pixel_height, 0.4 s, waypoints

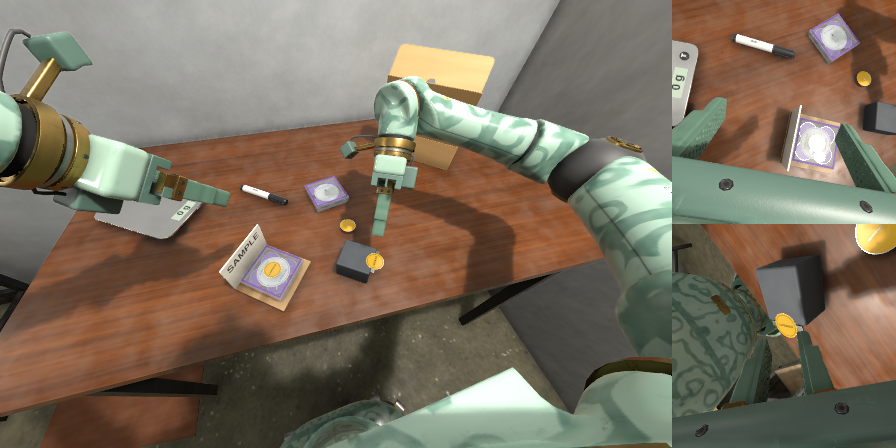R 79 329 248, -15 74 -65, 25 67 70, 26. L -208 214 231, 22 81 54, 93 -1 -36, 104. Base. Camera 424, 0 79 61, 100 0 0

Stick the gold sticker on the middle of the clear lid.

R389249067500501500500 L185186210 B500500500
